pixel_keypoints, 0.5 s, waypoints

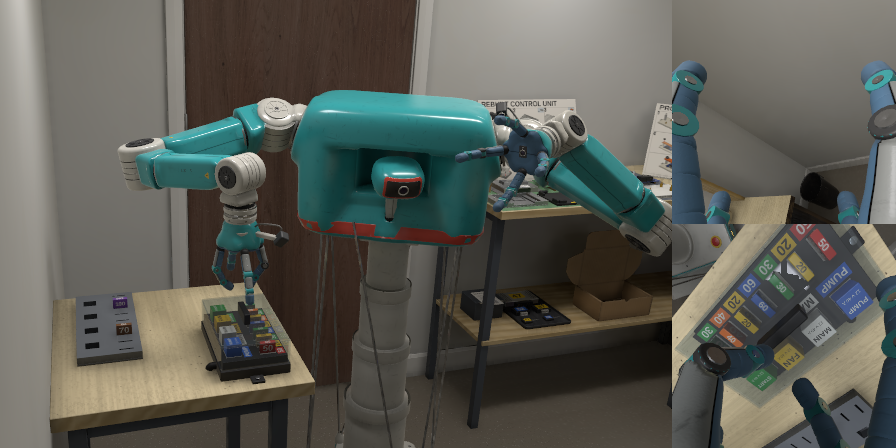R -181 111 1372, -5 94 33, -94 7 -33, 23, tips 0 -19 122, 80 0 119, 0 18 122, -81 0 119. L 266 -97 1188, -68 31 -67, -73 -21 65, 126, tips 0 73 123, 73 0 123, 0 -73 123, -73 0 123. Base. Camera 705, 5 -94 -33

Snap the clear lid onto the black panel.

R364452516374551496331541490t500482501i515500490m500518500r487500491 L697383500624400500702421500 B500500500
